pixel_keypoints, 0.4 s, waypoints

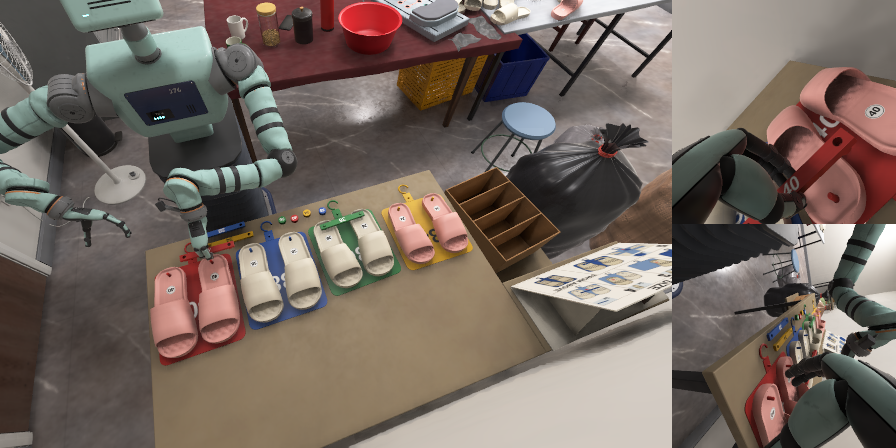R -644 41 888, 18 86 47, 94 -28 16, 81, tips 12 -13 102, 18 92 103, 4 92 104. L -367 76 894, -2 51 86, -34 -82 47, 13, tips 13 -26 104, 18 -51 105, 4 -52 105. Base. Camera 1715, 0 -50 -86

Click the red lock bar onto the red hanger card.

R250463500t500500500i500499500m500500500 L355508500370534497372543504t502488497i499509497m499503499 B500430499
